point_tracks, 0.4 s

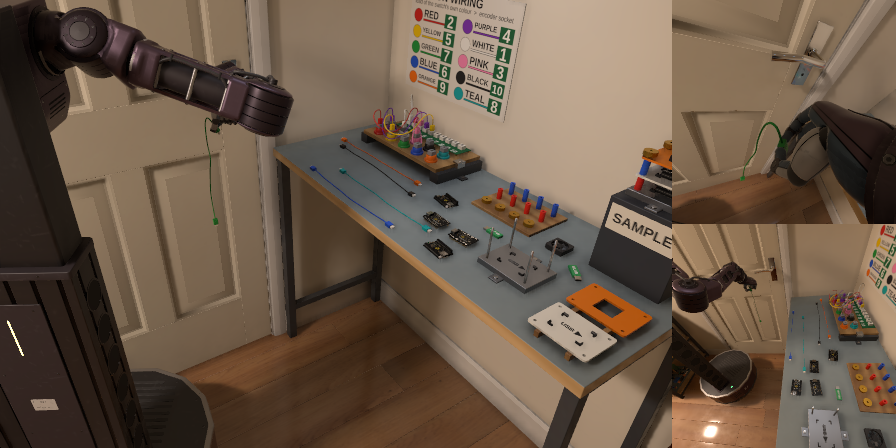R -304 -237 1292, -35 77 53, 13 -53 84, 3, tips 15 28 91, 15 49 92, 6 38 53, -9 36 47, -18 35 43. Base. Camera 1446, 1 -85 -53
0: (226.0, 86.0, 1.228)
1: (213.5, 131.0, 1.282)
2: (216.4, 127.7, 1.301)
3: (0.015, 0.028, 0.091)
4: (0.015, 0.049, 0.092)
5: (0.006, 0.038, 0.053)
6: (-0.009, 0.036, 0.047)
7: (-0.018, 0.035, 0.043)
base: (0.000, 0.000, 0.000)

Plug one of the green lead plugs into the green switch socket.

0: (224.7, 70.3, 1.208)
1: (212.3, 116.5, 1.264)
2: (214.9, 113.7, 1.280)
3: (0.017, 0.047, 0.079)
4: (0.019, 0.033, 0.082)
7: (-0.018, 0.034, 0.044)
